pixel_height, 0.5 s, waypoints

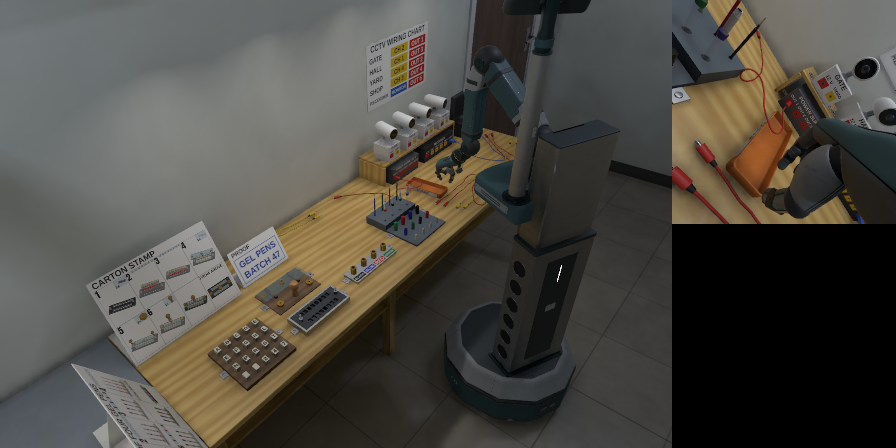R 410 1158 1868, 14 97 18, -79 0 62, 17, tips 15 24 124, 15 69 126, 6 43 74. Base. Camera 1243, -4 59 81, 100 6 0

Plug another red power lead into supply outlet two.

R444177090500500500516t500486502i499518502m500500500 B500500500
